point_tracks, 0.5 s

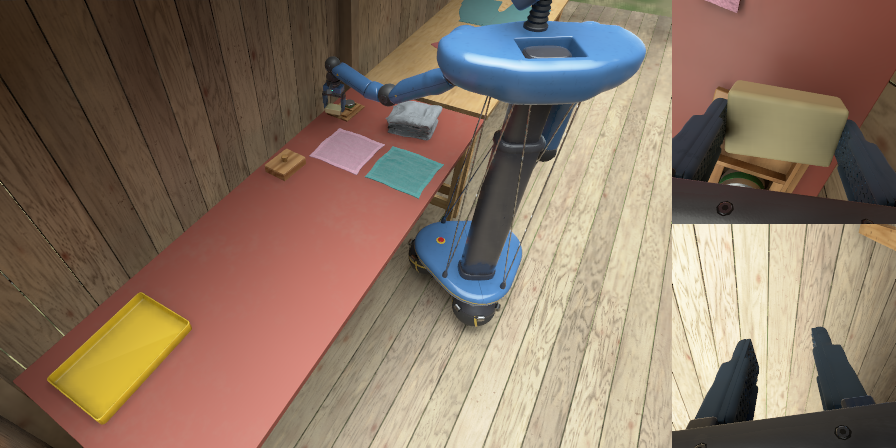R 1030 -449 2191, 9 57 82, -95 -20 25, 44. L -8 -590 2175, 3 68 73, -92 -27 29, 84. Base. Camera 2055, -3 -69 -73
0: (545.1, 116.3, 2.093)
1: (544.6, 135.5, 2.183)
2: (531.2, 133.6, 2.199)
10: (332.5, 84.2, 2.088)
11: (324.0, 104.1, 2.191)
12: (342.9, 108.0, 2.160)
base: (0.000, 0.000, 0.000)

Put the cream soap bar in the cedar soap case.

0: (545.2, 116.3, 2.093)
1: (544.6, 135.5, 2.183)
2: (531.2, 133.6, 2.199)
10: (339.6, 81.0, 2.127)
11: (332.3, 99.9, 2.235)
12: (348.4, 105.4, 2.194)
